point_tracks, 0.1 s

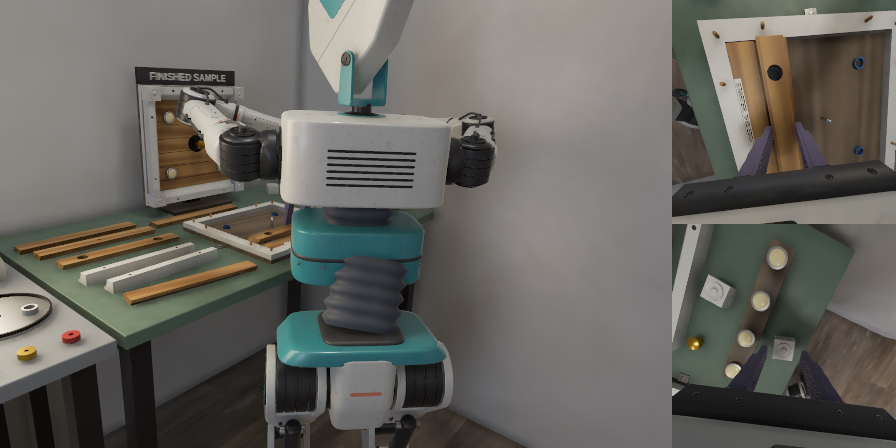R 186 -73 1620, -5 95 30, 92 16 -35, 60. L -122 1 1403, -20 89 41, -76 -41 51, 41. Base. Camera 476, 6 -95 -30
0: (393.8, 165.8, 1.584)
1: (379.1, 199.4, 1.634)
2: (402.2, 202.9, 1.606)
10: (300.2, 185.2, 1.354)
11: (285.5, 219.1, 1.418)
12: (300.5, 227.6, 1.387)
base: (0.000, 0.000, 0.000)

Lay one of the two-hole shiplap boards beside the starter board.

10: (296.2, 184.9, 1.362)
11: (285.9, 221.5, 1.419)
12: (299.0, 227.1, 1.391)
